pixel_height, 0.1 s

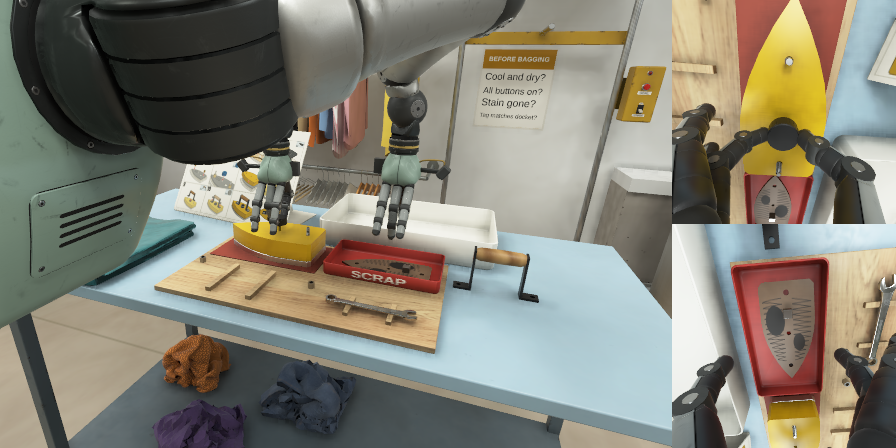R 139 285 786, 0 100 -1, -32 -1 -95, 109, tips 0 -65 145, 23 103 129, 0 62 147, -23 102 129. L -124 309 870, 2 100 0, 32 -1 95, 26, tips 0 22 144, 23 -78 145, 0 -22 146, -23 -80 145. Base. Camera 417, 1 35 94, 100 -3 0

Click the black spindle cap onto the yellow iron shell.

R421223131500500500485t500507500i500499501m500490500r500500501 L279217102500500500486t500471486i500500500m500544474r500500500 B500500500
